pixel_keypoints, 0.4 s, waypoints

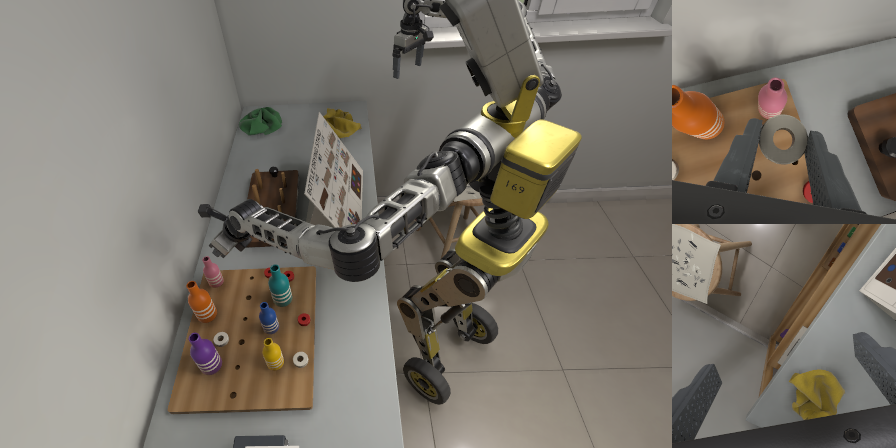R 245 -532 1370, 5 69 73, -71 54 -46, 110. L -297 59 1054, -48 36 80, 48 -65 59, 37. Base. Camera 1003, -5 -69 -73

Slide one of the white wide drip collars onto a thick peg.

L407463607409475602395486617 B500500500
